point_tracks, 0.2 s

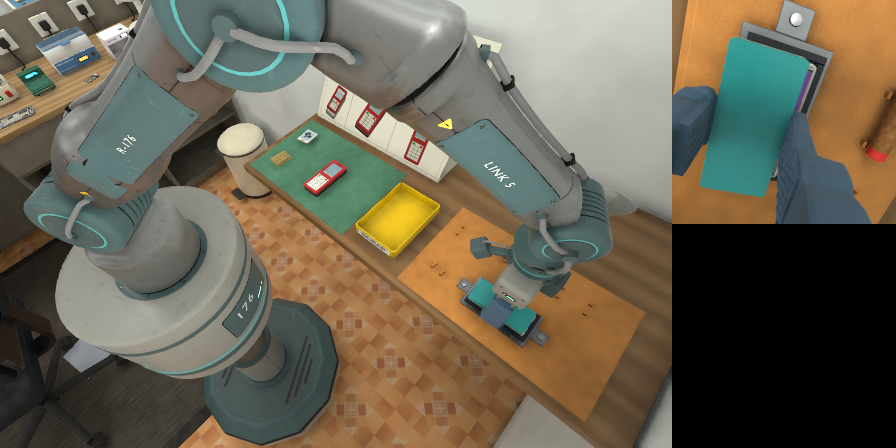R 298 121 585, 17 50 85, 67 -69 27, 44. Base. Camera 627, -11 -57 -81
0: (529.4, 265.7, 0.484)
1: (497.8, 307.6, 0.576)
2: (517.5, 279.8, 0.594)
base: (0.000, 0.000, 0.000)

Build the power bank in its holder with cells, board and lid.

0: (527.4, 265.9, 0.486)
1: (498.4, 304.3, 0.581)
2: (513.9, 283.1, 0.594)
